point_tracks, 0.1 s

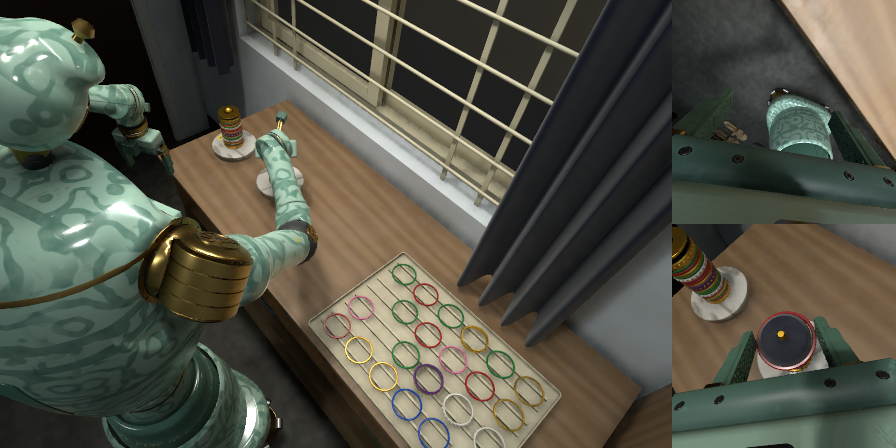R -172 -218 1228, -9 -15 98, 100 -4 9, 67. L -509 -159 1138, -5 62 79, 96 23 -13, 110. Base. Camera 980, 5 -62 -78
0: (274.9, 148.1, 1.110)
1: (262.1, 149.6, 1.224)
2: (291.7, 148.9, 1.232)
10: (134.5, 130.4, 1.044)
11: (170.8, 170.2, 1.130)
12: (127.8, 160.0, 1.146)
base: (0.000, 0.000, 0.000)

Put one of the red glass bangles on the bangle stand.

0: (275.7, 156.6, 1.134)
1: (263.5, 157.2, 1.249)
2: (291.6, 156.5, 1.256)
